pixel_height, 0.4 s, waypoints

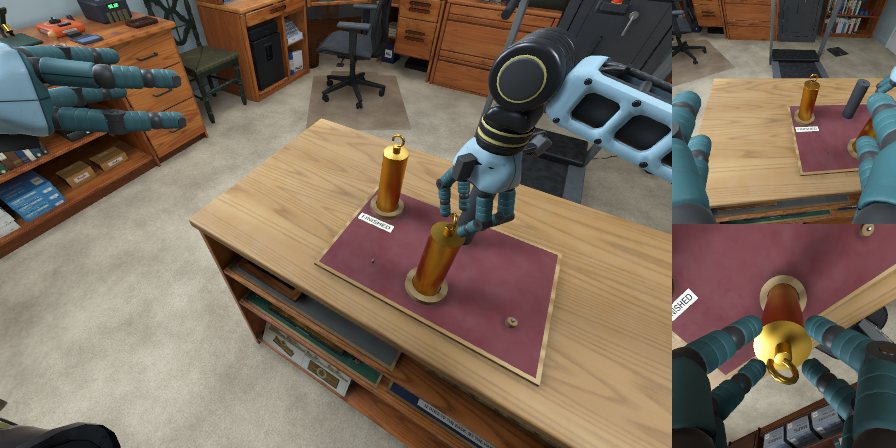R 203 348 329, 0 100 0, 36 0 -93, 29, tips 19 -23 131, 19 22 131, -19 22 131, -19 -22 131. L -210 140 320, 62 29 73, 77 -7 -63, 112, tips 19 66 131, 19 -66 131, -19 -66 131, -19 66 131. Camera 561, 0 74 67, 100 0 0

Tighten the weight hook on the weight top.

R461213214501466500499t500500500i500500500m500501500r500499500 L135085421500500500500
